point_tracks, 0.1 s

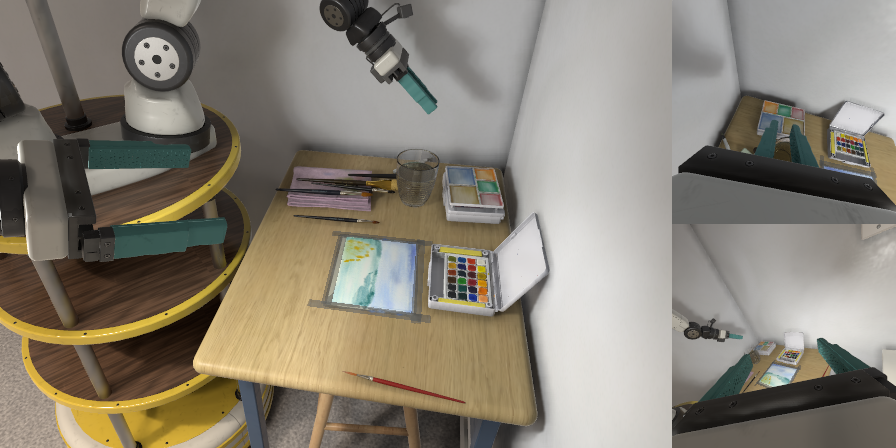R -141 -33 498, 84 -8 54, 45 65 -61, 110. L 195 -251 1054, 69 66 29, -16 54 -83, 22. Camera 665, 0 -79 -61
0: (54.2, 195.6, 0.434)
1: (175.5, 152.9, 0.538)
2: (212.2, 233.5, 0.459)
10: (390.8, 59.3, 1.018)
11: (428.4, 106.3, 1.036)
12: (428.6, 99.5, 1.071)

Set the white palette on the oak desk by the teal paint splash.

0: (54.2, 195.8, 0.434)
1: (175.5, 153.0, 0.538)
2: (212.3, 233.5, 0.459)
10: (410.4, 76.9, 1.021)
11: (445.3, 124.5, 1.047)
12: (444.4, 116.4, 1.081)
